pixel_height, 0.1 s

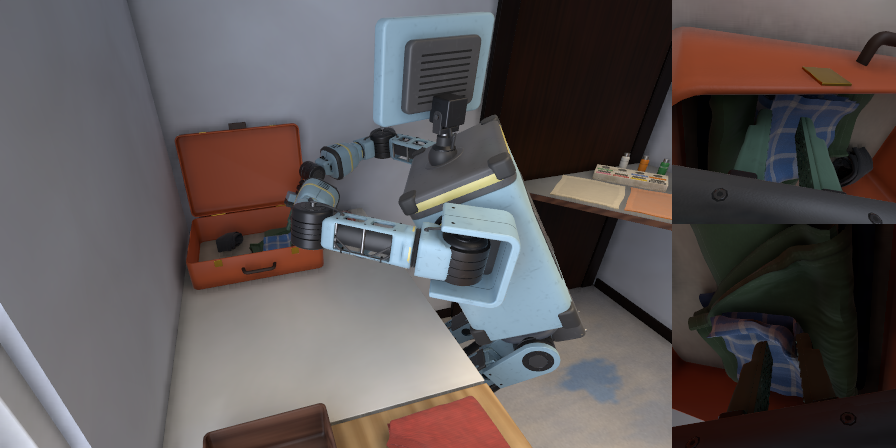R -178 688 1168, -38 88 -27, 87 44 22, 22. L -153 689 1065, -46 89 1, -87 -44 -23, 22. Base. Camera 773, -2 50 86, 100 3 0

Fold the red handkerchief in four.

R294222101500500500500 L299238100500500499500 B500500500
